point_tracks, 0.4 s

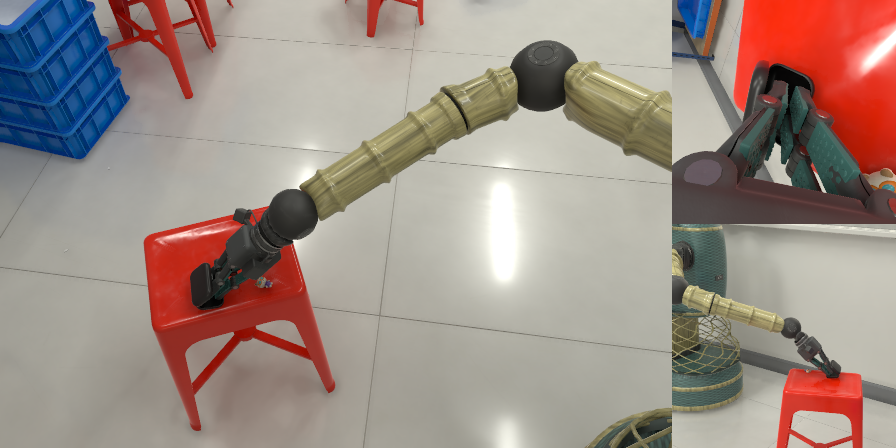R -228 112 1088, -67 56 49, 71 29 64, 7. Camera 1419, -3 -60 -80
0: (253.6, 248.1, 1.029)
1: (209.9, 280.3, 1.079)
2: (221.7, 283.4, 1.096)

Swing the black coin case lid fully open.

0: (242.1, 245.5, 1.017)
1: (200.0, 279.6, 1.070)
2: (222.0, 283.5, 1.097)
